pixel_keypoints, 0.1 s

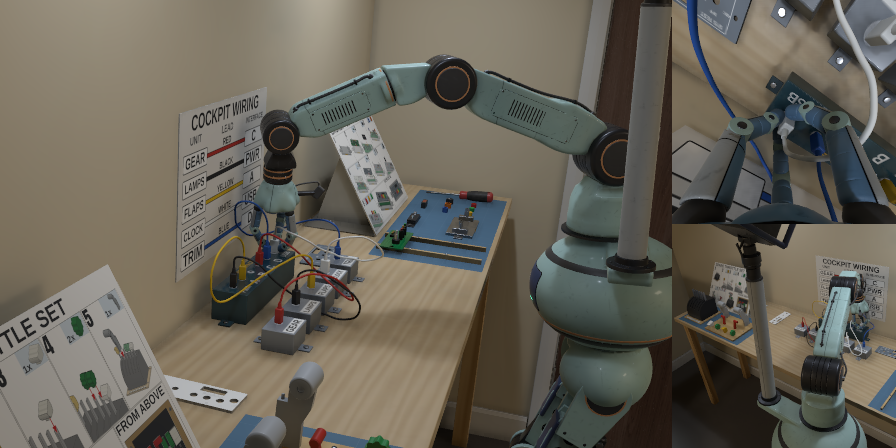R -129 43 1783, -7 90 43, -22 41 -89, 8, tips 0 -7 147, 14 2 145, -14 2 146. Base. Camera 636, 7 -96 -29

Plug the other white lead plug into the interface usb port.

R440451500439526498437532502t500484499i506508502m493508501 B500500500
